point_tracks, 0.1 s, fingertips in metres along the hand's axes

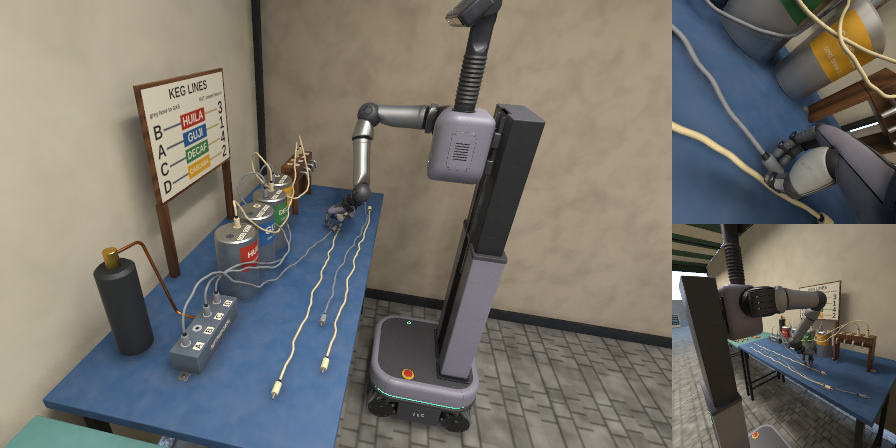R -7 12 1448, -4 83 56, -89 -28 35, 17, tips 12 24 104, 20 54 105, 5 54 105, -8 34 56. Base. Camera 726, 5 -87 -48
0: (334.4, 199.9, 1.381)
1: (337.3, 227.4, 1.442)
2: (329.0, 224.7, 1.455)
3 thumb: (0.012, 0.024, 0.104)
4 index: (0.020, 0.054, 0.105)
5 middle: (0.005, 0.054, 0.105)
6 ring: (-0.008, 0.034, 0.056)
base: (0.000, 0.000, 0.000)

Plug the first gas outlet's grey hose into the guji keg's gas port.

0: (334.5, 200.1, 1.382)
1: (336.3, 227.1, 1.445)
2: (329.9, 225.0, 1.455)
3 thumb: (0.012, 0.028, 0.104)
4 index: (0.020, 0.049, 0.105)
5 middle: (0.005, 0.049, 0.106)
